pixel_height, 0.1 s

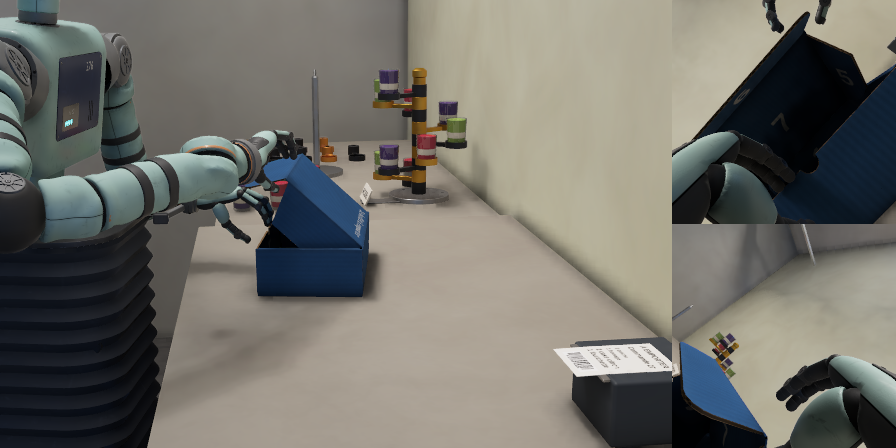R -91 258 1361, 38 64 67, 32 -77 56, 48, tips 13 10 104, 18 71 106, 3 70 105. L -149 390 1515, 64 77 -6, -76 64 7, 36, tips 13 -15 105, 18 -63 106, 4 -64 105. Base. Camera 464, 0 25 97, 100 2 0

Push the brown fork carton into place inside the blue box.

R265184189500503500502t499498500i500500500 L255230069500500502485t500500500m500511497 B500500500
